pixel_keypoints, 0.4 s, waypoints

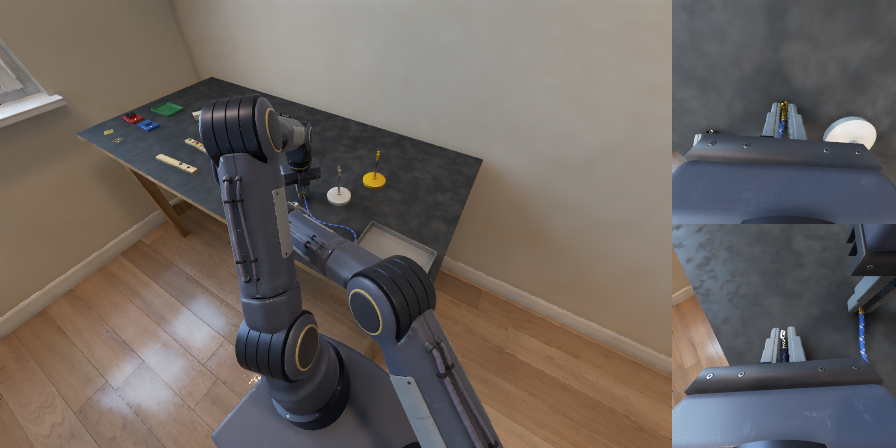R -193 -29 767, -35 -10 93, 89 -36 30, 11. L -109 -101 828, -3 59 81, 94 -26 22, 11. Camera 588, 0 -64 -77

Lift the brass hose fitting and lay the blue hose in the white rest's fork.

R449472461441468470448465465 L454388447462436450456438452
